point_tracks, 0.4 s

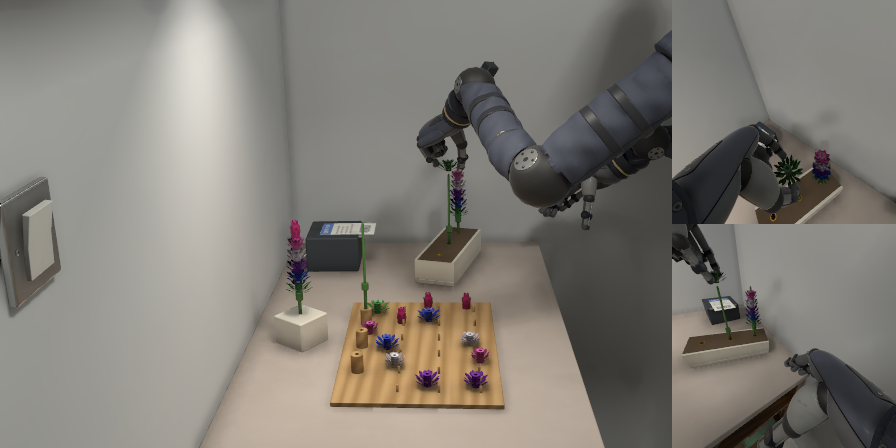R 466 -15 1786, -41 91 5, -49 -27 83, 96, tips 15 -12 123, 21 106 124, 4 106 125, -13 107 122, -28 104 102. L 224 -123 1761, 28 75 60, 83 13 -54, 25, tips 15 -20 124, 15 -75 125, 6 -45 63, -10 -43 56, -22 -41 51. Camera 652, -5 -95 -30
0: (589.0, 161.7, 1.780)
1: (584.6, 223.2, 1.738)
2: (544.4, 208.3, 1.834)
3: (0.015, -0.012, 0.123)
4: (0.021, 0.106, 0.124)
5: (0.004, 0.106, 0.125)
6: (-0.013, 0.107, 0.122)
7: (-0.028, 0.104, 0.102)
10: (434.4, 112.2, 1.688)
11: (457.0, 162.6, 1.749)
12: (436.8, 160.4, 1.773)
13: (0.015, -0.020, 0.124)
14: (0.015, -0.075, 0.125)
15: (0.006, -0.045, 0.063)
16: (-0.010, -0.043, 0.056)
17: (-0.022, -0.041, 0.051)

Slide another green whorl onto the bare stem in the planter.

0: (589.1, 161.6, 1.779)
1: (584.6, 223.2, 1.738)
2: (544.5, 208.2, 1.834)
10: (434.8, 123.3, 1.695)
11: (453.8, 172.6, 1.760)
12: (440.5, 171.1, 1.776)
13: (0.016, -0.031, 0.122)
14: (0.017, -0.063, 0.123)
17: (-0.021, -0.041, 0.052)
